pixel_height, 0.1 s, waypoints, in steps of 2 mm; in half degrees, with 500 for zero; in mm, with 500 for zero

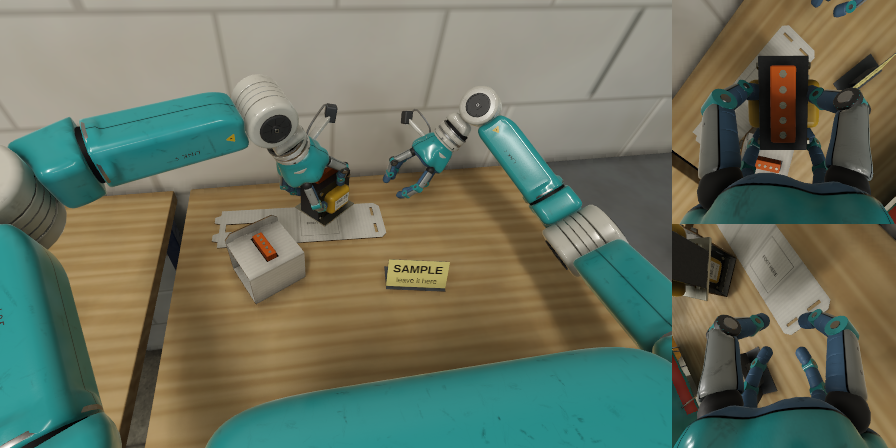R 149 483 574, -60 79 -11, 78 61 13, 46, tips 0 -30 123, 30 0 123, 0 30 123, -29 0 123. L -14 416 482, 32 88 36, 94 -35 1, 59, tips 0 36 122, 37 0 123, 0 -37 123, -36 0 123. Camera 1461, 3 73 68, 100 -4 0

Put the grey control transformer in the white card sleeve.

R397183489501500500500t500499500i500500500m500500500r500500500 L316168525501549499485t500478492i461502481m500538482r538502481
